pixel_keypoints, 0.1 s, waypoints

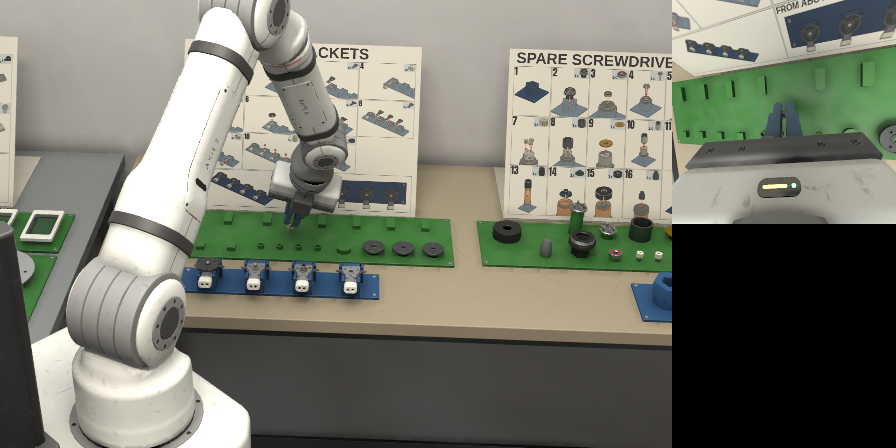R -74 -11 1906, -24 52 82, 96 24 13, 5. Base. Camera 1024, 2 -85 -52

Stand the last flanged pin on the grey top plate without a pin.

R479442500449491499458486502 B499500500
